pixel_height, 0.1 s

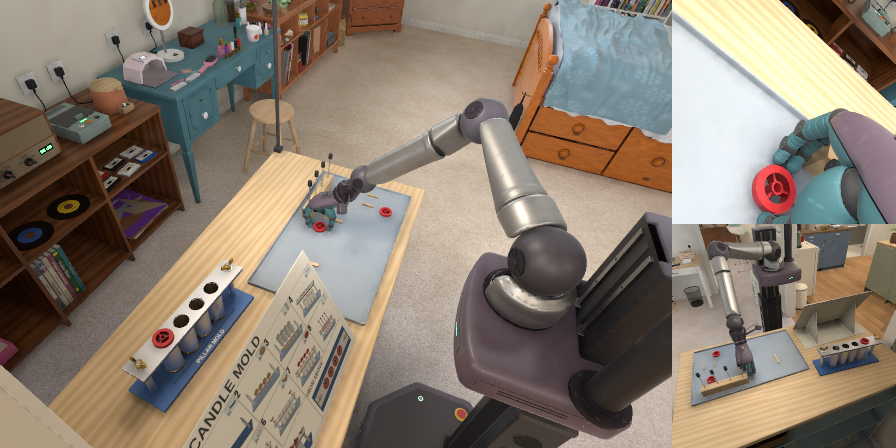R 17 870 886, 0 100 0, -95 0 32, 43, tips 15 17 125, 23 75 125, 6 75 125, -10 40 66, -21 39 60. Base. Camera 891, 5 70 72, 100 -8 0

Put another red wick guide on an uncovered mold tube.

R319224022500500500491t500504499i500495500m500495500r500500500l500500500 B500500500
